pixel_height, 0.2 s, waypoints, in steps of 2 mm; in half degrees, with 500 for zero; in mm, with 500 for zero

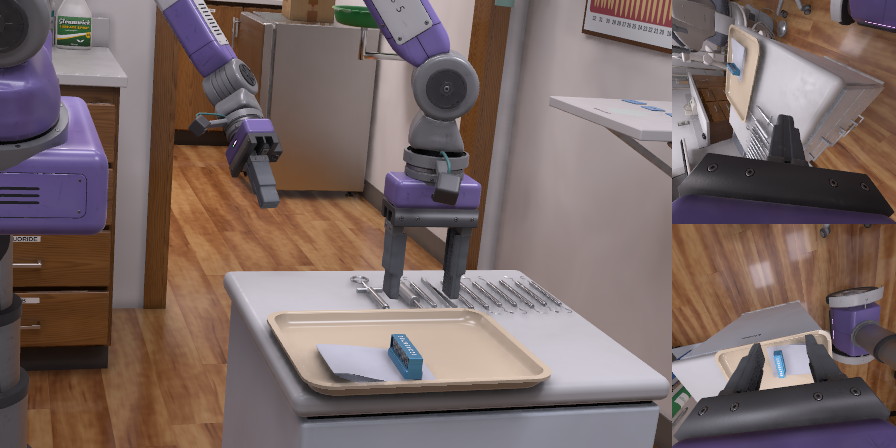R 128 371 1126, 0 100 0, -97 0 -24, 58. L -68 416 1625, 37 67 -65, -33 74 58, 0. Camera 1308, 2 26 96, 100 -9 0

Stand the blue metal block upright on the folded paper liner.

done
